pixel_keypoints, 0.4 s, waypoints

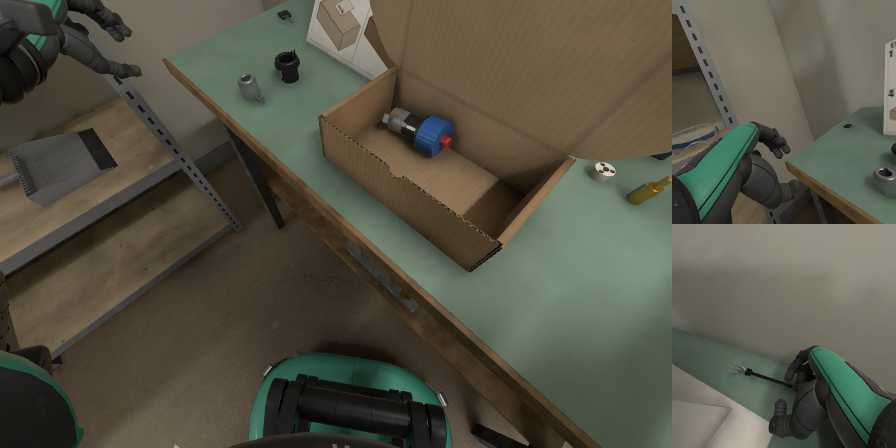R 378 -300 444, -44 4 90, 65 -68 34, 17, tips 16 22 106, 18 66 106, 6 44 74, -10 41 65, -22 39 59. L -315 -258 388, 24 -18 95, 30 95 11, 40, tips 15 -20 124, 23 -74 125, 6 -74 125, -10 -40 66, -21 -39 60. Base. Head 9 43. Camera 1118, -5 -47 -88

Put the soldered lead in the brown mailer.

R810156556707251551714239544t500507498i501495498m500500499r500500500l501500500 L174164500297269499282212501t500499500i500500500m500500500r500499500l501500499 B500500500 E499500
